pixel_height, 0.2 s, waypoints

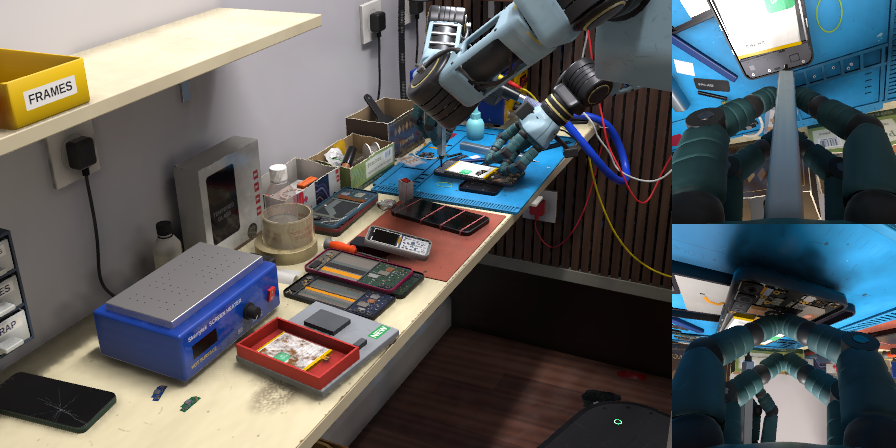R 273 605 1543, -71 70 5, -7 0 -100, 0, tips 17 -8 127, 19 2 126, -19 5 128, -19 -6 128. L 162 564 1615, -9 99 13, -75 2 -66, 7, tips 18 13 131, 19 -10 131, -19 -5 130, -19 6 130. Base. Camera 645, -2 42 91, 100 5 0

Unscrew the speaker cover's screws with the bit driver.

R496168031500500499500t501508497i500489495m500484492r500516492 L436131085500545500493t500484493i501525486m500520489r500479488 B500500500
